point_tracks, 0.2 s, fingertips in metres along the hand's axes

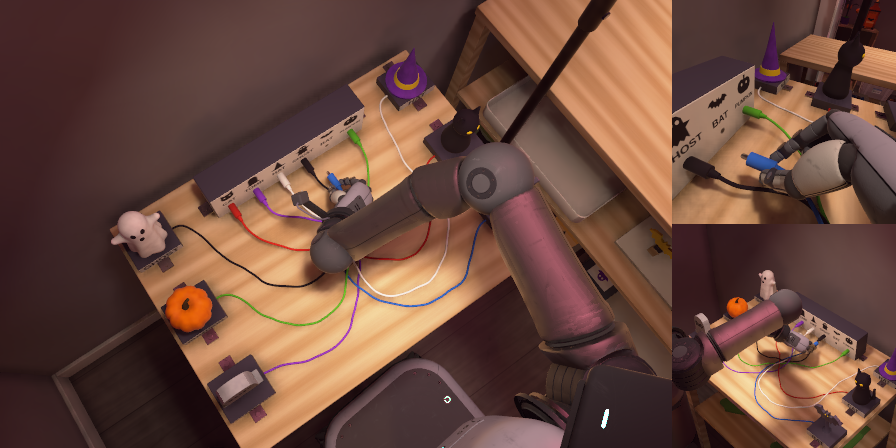R 6 -71 1075, -36 -30 88, 84 -52 17, 3, tips 12 27 105, 14 48 106, 6 37 53, -8 36 47. Base. Camera 1064, 1 -29 -96
0: (364.9, 201.9, 0.969)
1: (333.0, 187.7, 1.073)
2: (343.5, 181.3, 1.077)
3 thumb: (0.012, 0.027, 0.105)
4 index: (0.014, 0.048, 0.106)
5 middle: (0.006, 0.037, 0.053)
6 ring: (-0.008, 0.036, 0.047)
base: (0.000, 0.000, 0.000)

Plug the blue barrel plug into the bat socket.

0: (370.5, 181.1, 0.997)
1: (339.6, 168.8, 1.101)
2: (348.4, 163.4, 1.104)
3 thumb: (0.013, 0.039, 0.102)
4 index: (0.015, 0.038, 0.103)
6 ring: (-0.008, 0.035, 0.048)
